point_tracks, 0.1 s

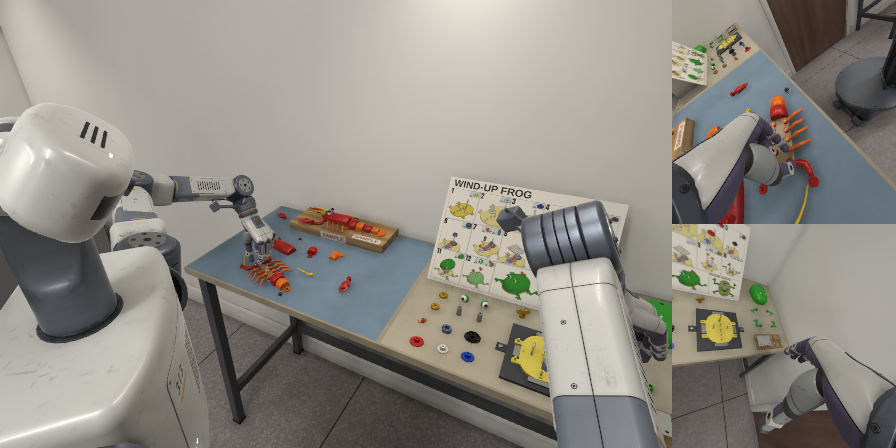R 327 166 503, 3 88 48, 96 -17 24, 96, tips 15 -12 123, 21 106 124, 4 106 125, -13 107 122, -28 104 102. L -246 110 1184, -14 90 42, -80 -35 48, 5, tips 15 -32 125, 16 -62 126, 7 -43 74, -10 -41 66, -21 -39 60. Base. Camera 685, -3 -88 -48
0: (615.8, 275.3, 0.446)
1: (550.3, 361.9, 0.490)
2: (622.0, 340.0, 0.517)
3: (0.015, -0.012, 0.123)
4: (0.021, 0.106, 0.124)
5: (0.004, 0.106, 0.125)
6: (-0.013, 0.107, 0.122)
7: (-0.028, 0.104, 0.102)
10: (256.7, 224.0, 1.134)
11: (251.4, 257.5, 1.190)
12: (257.2, 260.8, 1.178)
13: (0.015, -0.032, 0.125)
14: (0.016, -0.062, 0.126)
15: (0.007, -0.043, 0.074)
16: (-0.010, -0.041, 0.066)
17: (-0.021, -0.039, 0.060)
base: (0.000, 0.000, 0.000)

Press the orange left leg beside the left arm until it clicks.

0: (615.6, 275.2, 0.446)
1: (550.1, 361.8, 0.489)
2: (621.8, 339.9, 0.517)
10: (257.0, 227.2, 1.140)
11: (251.9, 260.5, 1.196)
12: (257.7, 263.8, 1.183)
14: (0.015, -0.062, 0.125)
